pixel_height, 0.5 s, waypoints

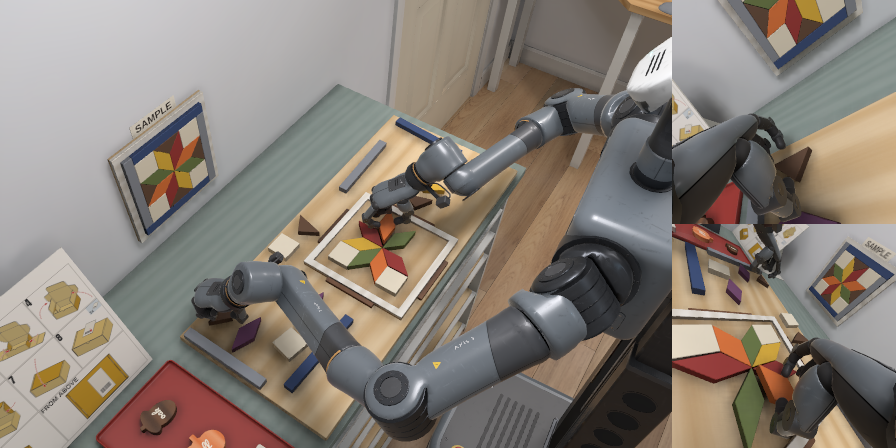R 123 1125 923, -1 100 -2, -100 -1 -1, 17, tips 17 23 108, 26 68 110, 6 45 64, -14 43 57. L -227 1137 694, 0 100 0, 92 0 -39, 25, tips 17 -17 107, 27 -75 109, 6 -44 75, -13 -40 67. Camera 1181, 1 77 63, 100 -1 0

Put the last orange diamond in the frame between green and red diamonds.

R385228040500501500485t501508497i499492497m500500500r500499501 L222315029500500500501t500500500i500500500m500500500r500501500
